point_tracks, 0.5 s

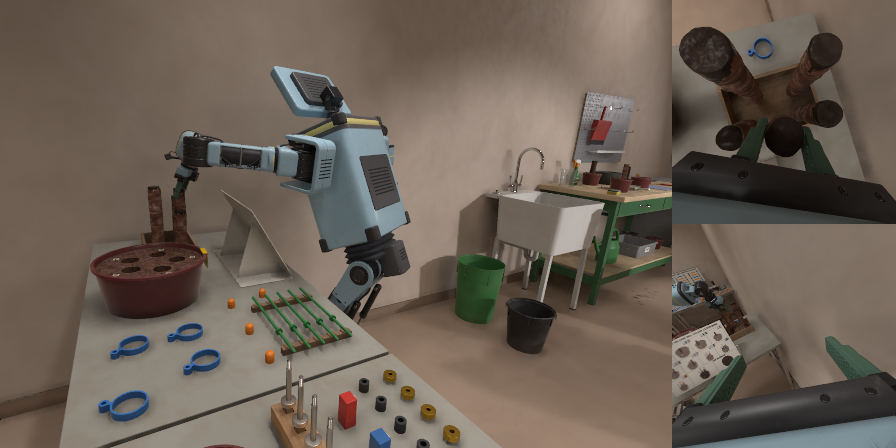R 38 -420 1950, -95 31 1, -7 -26 96, 110. L -645 -123 1514, -41 88 23, 0 -26 97, 45. Base. Camera 1301, 4 -97 -25
0: (363.6, 136.5, 1.949)
1: (343.3, 144.3, 1.887)
2: (341.0, 143.1, 2.013)
10: (187.5, 166.4, 1.486)
11: (181.3, 191.8, 1.545)
12: (174.8, 194.6, 1.483)
base: (0.000, 0.000, 0.000)

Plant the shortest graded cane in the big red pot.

0: (363.7, 136.5, 1.949)
1: (343.3, 144.3, 1.887)
2: (341.0, 143.1, 2.013)
10: (186.1, 141.2, 1.460)
11: (179.3, 168.1, 1.515)
12: (173.6, 169.6, 1.462)
